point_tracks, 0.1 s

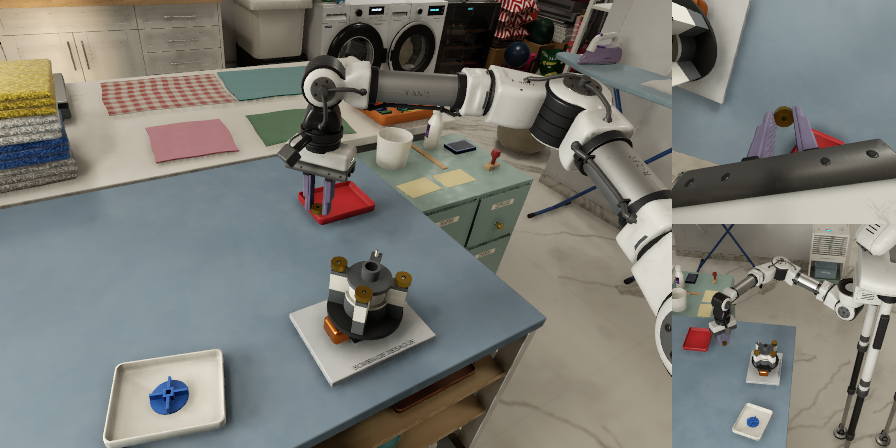R -32 -35 788, -7 80 59, -93 -27 26, 23. Base. Camera 582, 7 -80 -60
0: (320.3, 143.4, 0.718)
1: (328.2, 206.8, 0.783)
2: (306.4, 200.8, 0.794)
base: (0.000, 0.000, 0.000)

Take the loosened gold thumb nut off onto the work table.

0: (309.9, 159.4, 0.755)
1: (311.2, 217.9, 0.821)
2: (304.6, 213.0, 0.833)
